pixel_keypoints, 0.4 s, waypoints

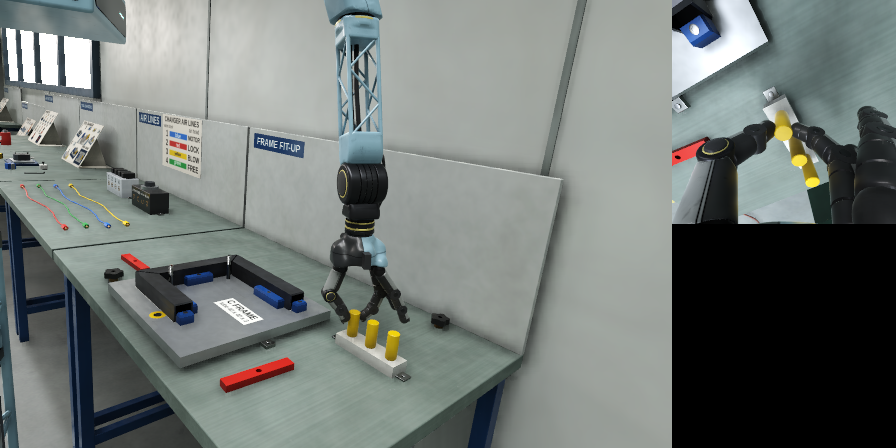R 41 188 935, -4 97 25, 97 -2 24, 17, tips 0 -22 175, 30 103 173, 0 18 176, -30 100 175. Camera 481, 10 -97 -24

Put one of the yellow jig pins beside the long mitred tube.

R520516497513598499522597494t500522491i500500500m500469485r500500500
